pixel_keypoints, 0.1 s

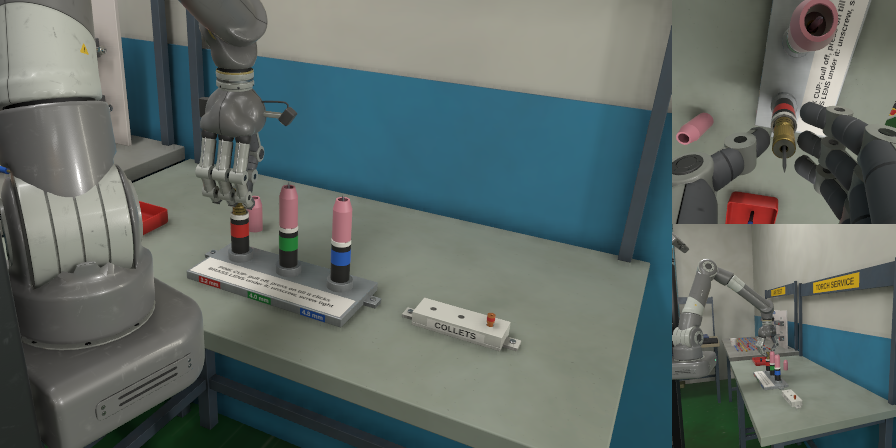R -166 -60 1145, -3 91 41, -34 38 -86, 26, tips 0 -26 176, 30 24 178, 0 24 178, -30 23 178. Camera 570, 3 -91 -41

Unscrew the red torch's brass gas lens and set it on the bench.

R400345501408441498397452505t500505500i500495500m500495500r500494500
